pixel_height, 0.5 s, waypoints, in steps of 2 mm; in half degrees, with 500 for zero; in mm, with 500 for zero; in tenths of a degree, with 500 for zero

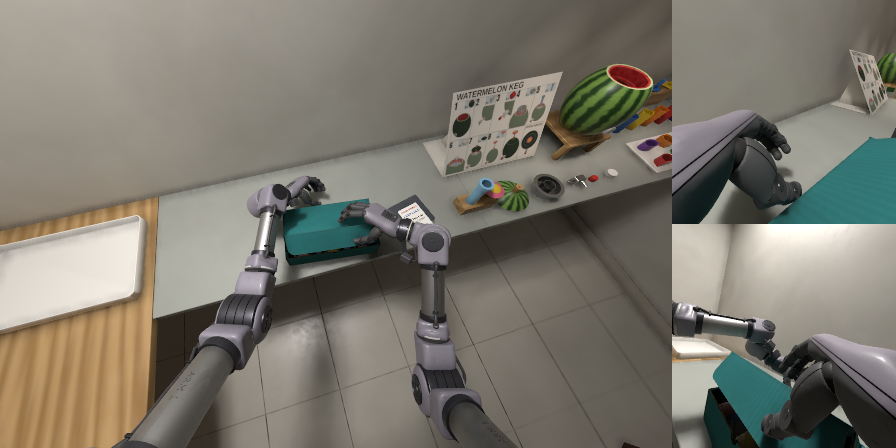R 40 616 285, -70 71 2, -53 -55 64, 61, tips 16 8 124, 24 84 125, 5 84 125, -14 84 122, -36 84 110. L -58 716 460, 64 77 3, -15 17 -97, 40, tips 15 -19 125, 23 -74 126, 5 -74 126, -13 -75 121, -34 -75 109. Base. Camera 1543, 0 90 44, 100 0 0

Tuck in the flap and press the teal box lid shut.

R348230445500500500499t497501500i500500500m500500500r500500500l500500500 L318195414500500500501t499500500i500501500m500501500r500500500l500501500
